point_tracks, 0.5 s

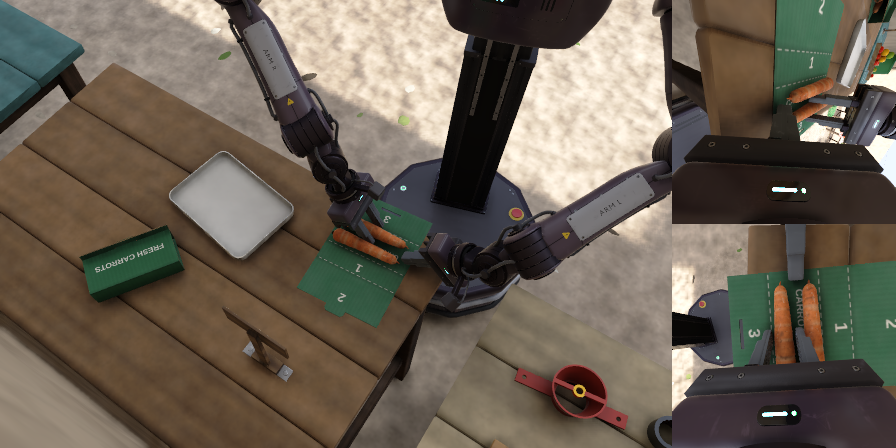R 77 13 1213, 45 62 64, -47 77 -42, 33. L 148 69 1180, -65 0 76, -58 -65 -50, 0. Base. Camera 1082, -3 -49 -87
0: (347.0, 191.5, 1.136)
1: (377.7, 219.5, 1.224)
2: (366.2, 239.3, 1.202)
10: (456.3, 260.0, 1.090)
11: (405.6, 254.1, 1.175)
12: (410.7, 260.2, 1.185)
base: (0.000, 0.000, 0.000)

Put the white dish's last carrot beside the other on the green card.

0: (346.3, 182.2, 1.101)
1: (377.8, 211.9, 1.189)
2: (365.8, 232.2, 1.167)
10: (456.3, 260.1, 1.094)
11: (406.2, 254.4, 1.180)
12: (411.3, 260.4, 1.190)
